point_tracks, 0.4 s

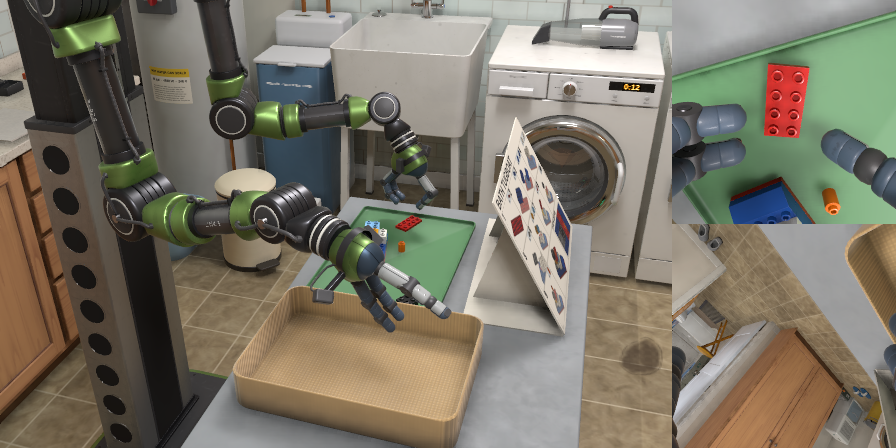R 108 125 1031, 71 69 13, -36 19 91, 126, tips 0 -75 146, 12 74 147, -12 74 147. L 172 -43 1742, 4 87 49, 75 30 -60, 43, tips 0 30 130, 12 -29 131, -12 -30 131. Base. Camera 1676, -3 -87 -49
0: (352.2, 253.6, 1.015)
1: (438.4, 308.2, 0.965)
2: (390.3, 317.0, 1.098)
3: (0.000, -0.075, 0.146)
4: (0.012, 0.074, 0.147)
5: (-0.012, 0.074, 0.147)
10: (408.5, 158.0, 1.684)
11: (418.9, 208.4, 1.724)
12: (397.4, 200.8, 1.761)
13: (0.000, 0.030, 0.130)
14: (0.012, -0.029, 0.131)
15: (-0.012, -0.030, 0.131)
base: (0.000, 0.000, 0.000)

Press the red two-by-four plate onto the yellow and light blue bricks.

0: (352.3, 253.6, 1.016)
1: (438.5, 308.2, 0.965)
2: (390.4, 317.0, 1.098)
10: (408.9, 168.2, 1.695)
11: (418.6, 218.1, 1.735)
12: (397.4, 210.3, 1.772)
